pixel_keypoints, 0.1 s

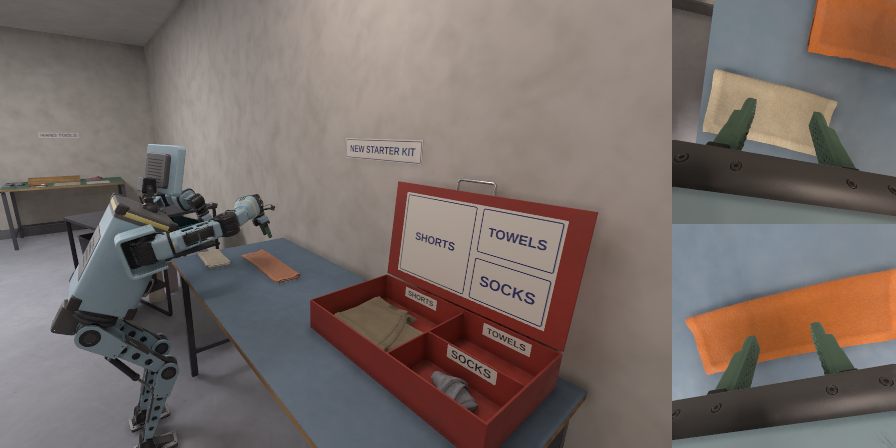R -386 58 1888, 27 86 43, 58 21 -78, 58. L -719 44 1988, 33 82 46, 57 21 -79, 60. Base. Camera 1561, 1 -97 -26

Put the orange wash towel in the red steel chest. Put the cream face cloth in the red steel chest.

R424495505429519505435525505 L368491504381519504377514504 B500500500
